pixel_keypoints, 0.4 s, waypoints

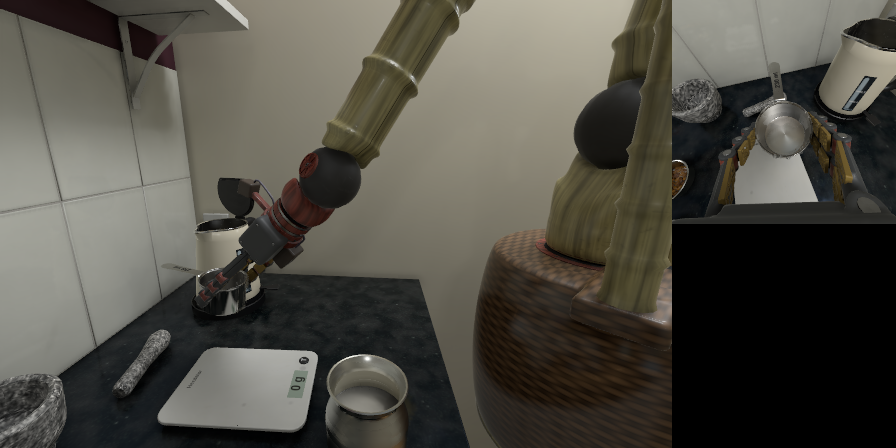R -192 106 538, -67 60 44, 37 -24 90, 76. Camera 400, -1 -97 -25

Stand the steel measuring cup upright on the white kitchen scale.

R435600447379695431409648433
